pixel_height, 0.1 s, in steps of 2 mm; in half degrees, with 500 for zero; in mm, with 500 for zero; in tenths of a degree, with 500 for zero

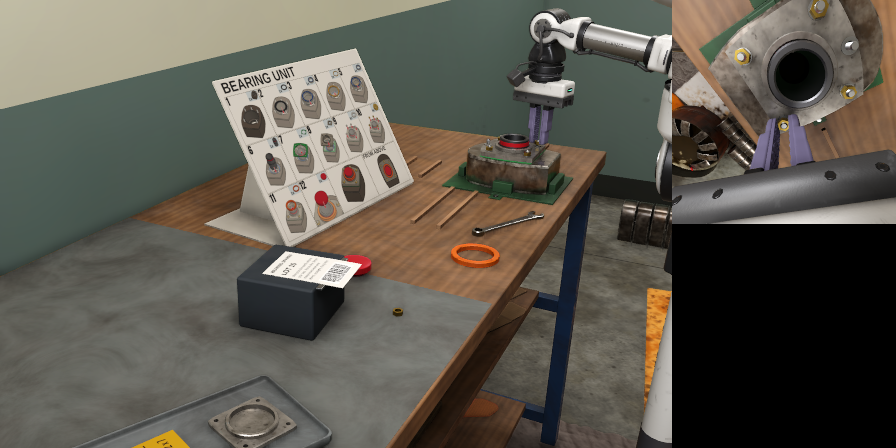R 421 415 1497, 0 100 0, -72 0 70, 13. Base. Camera 1360, 0 38 93, 100 0 0

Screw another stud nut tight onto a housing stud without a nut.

R538136472500511500498 B500500500
